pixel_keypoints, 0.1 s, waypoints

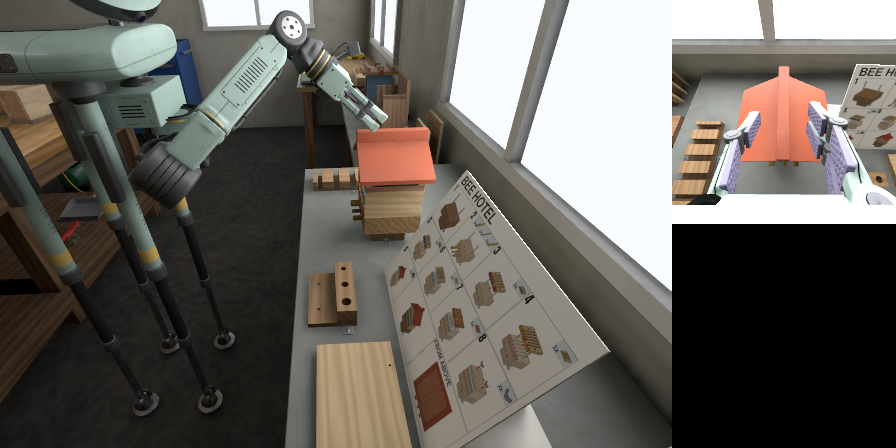R 85 -249 791, 76 52 40, 5 56 -83, 60. Base. Camera 568, -2 -83 -56

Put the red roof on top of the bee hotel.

R487268486526317488529332487 B500500500
